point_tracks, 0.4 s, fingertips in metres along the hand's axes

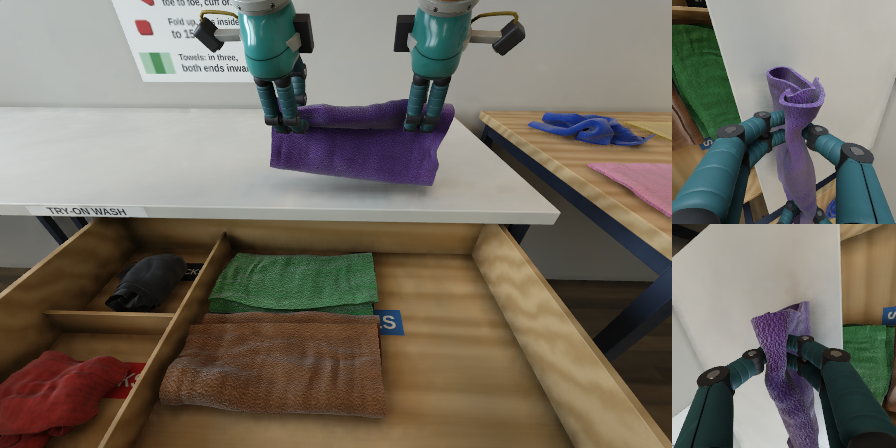R 120 -153 395, 8 45 89, -16 89 -43, 6, tips 0 -20 145, 12 4 146, -12 3 145. L -58 -147 385, 8 44 89, 17 -89 43, 8, tips 0 23 146, 12 -3 144, -12 -1 145. Base. Head 0 37. Camera 1061, 0 -80 -60
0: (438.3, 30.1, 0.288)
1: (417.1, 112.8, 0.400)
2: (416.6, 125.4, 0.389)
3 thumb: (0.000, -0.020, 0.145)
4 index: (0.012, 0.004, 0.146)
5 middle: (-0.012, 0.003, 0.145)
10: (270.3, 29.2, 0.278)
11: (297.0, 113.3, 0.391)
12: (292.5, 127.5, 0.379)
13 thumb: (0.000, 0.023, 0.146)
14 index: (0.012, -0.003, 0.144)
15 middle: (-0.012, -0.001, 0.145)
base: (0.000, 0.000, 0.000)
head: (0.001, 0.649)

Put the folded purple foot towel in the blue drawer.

0: (440.5, 26.7, 0.280)
1: (418.4, 112.4, 0.392)
2: (418.0, 122.7, 0.383)
3 thumb: (0.000, 0.004, 0.135)
4 index: (0.012, -0.013, 0.136)
5 middle: (-0.012, -0.013, 0.137)
10: (267.3, 25.1, 0.269)
11: (295.3, 113.2, 0.381)
12: (292.0, 123.7, 0.373)
13 thumb: (0.000, -0.003, 0.134)
14 index: (0.012, 0.011, 0.137)
15 middle: (-0.012, 0.014, 0.136)
